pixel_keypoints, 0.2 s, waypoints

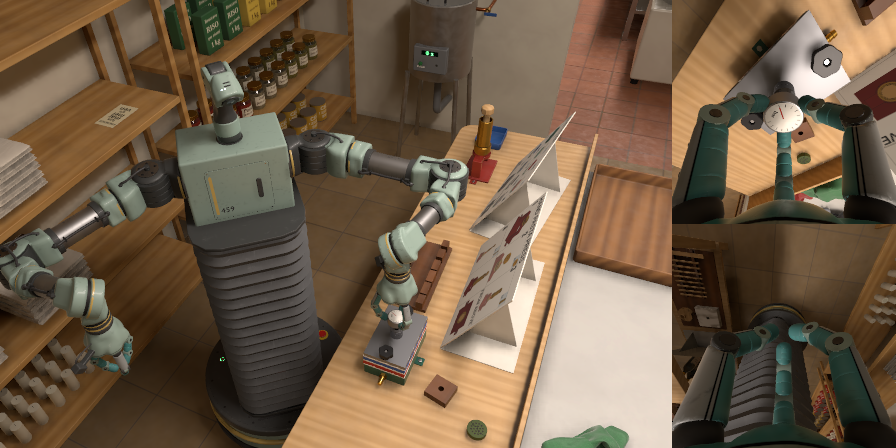R -493 325 1320, 5 74 67, -66 -48 58, 14, tips 0 -15 147, 13 8 147, -13 8 146. L 149 228 1422, 6 74 67, 60 -56 57, 37, tips 0 25 146, 23 -13 146, -24 -14 146. Base. Camera 1278, -5 -74 -67

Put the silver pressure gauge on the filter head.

R269660500288714502283703499t500501499i499500499m501500500 L560592506563632503555649509t500484493i480511490m521512489 B500500500
